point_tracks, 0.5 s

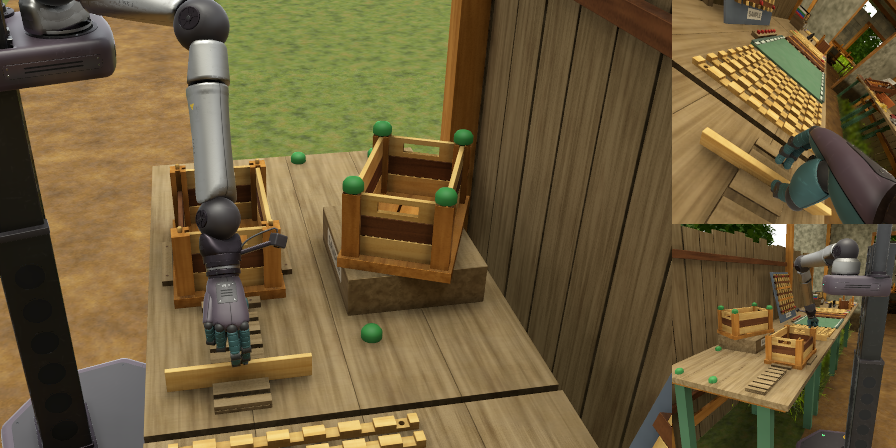R -170 225 1388, 0 87 50, 18 49 -85, 21, tips 15 29 124, 24 65 126, 7 65 125, -10 40 66, -21 39 59. Base. Camera 977, 1 -86 -51
0: (233.9, 294.7, 1.328)
1: (237.2, 343.4, 1.405)
2: (239.1, 358.3, 1.370)
3: (0.015, 0.029, 0.124)
4: (0.024, 0.065, 0.126)
5: (0.007, 0.065, 0.125)
6: (-0.010, 0.040, 0.066)
7: (-0.021, 0.039, 0.059)
base: (0.000, 0.000, 0.000)

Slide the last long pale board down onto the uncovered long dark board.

0: (234.3, 309.8, 1.343)
1: (237.9, 359.8, 1.414)
2: (239.0, 369.3, 1.392)
3: (0.015, 0.037, 0.124)
4: (0.024, 0.055, 0.126)
5: (0.007, 0.057, 0.125)
6: (-0.010, 0.040, 0.065)
7: (-0.021, 0.040, 0.059)
